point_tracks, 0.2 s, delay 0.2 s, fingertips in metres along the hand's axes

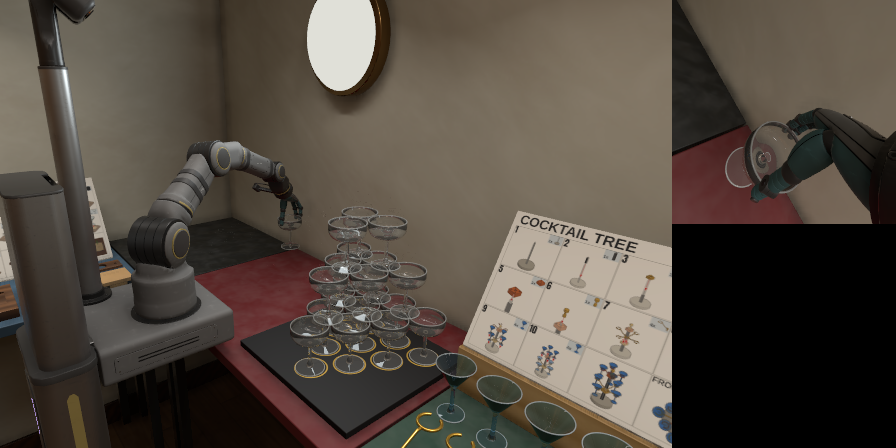R -159 -15 1581, -2 95 31, 51 -26 82, 77, tips 13 -9 104, 18 81 105, 3 81 105. Base. Camera 1447, 2 -95 -31
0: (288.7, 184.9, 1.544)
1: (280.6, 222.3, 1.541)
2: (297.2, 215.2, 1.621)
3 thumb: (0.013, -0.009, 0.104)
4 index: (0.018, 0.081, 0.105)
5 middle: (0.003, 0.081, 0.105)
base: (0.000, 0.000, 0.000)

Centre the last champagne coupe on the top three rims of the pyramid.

0: (296.0, 170.8, 1.443)
1: (287.4, 209.9, 1.450)
2: (305.3, 204.7, 1.511)
3 thumb: (0.014, 0.018, 0.108)
4 index: (0.017, 0.063, 0.105)
5 middle: (0.004, 0.070, 0.105)
